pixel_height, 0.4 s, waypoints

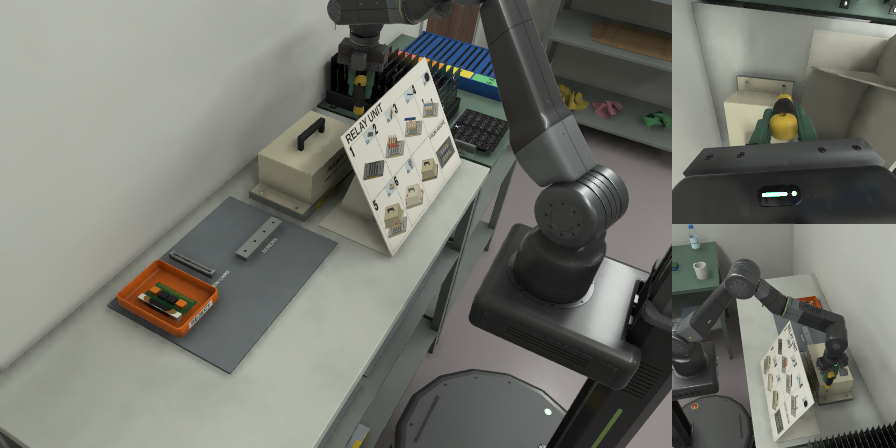R 98 734 1284, 1 100 0, 94 -1 -33, 31. Base. Camera 934, 4 68 74, 100 -5 0

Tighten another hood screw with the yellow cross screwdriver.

R359090200499402500490 B500500500
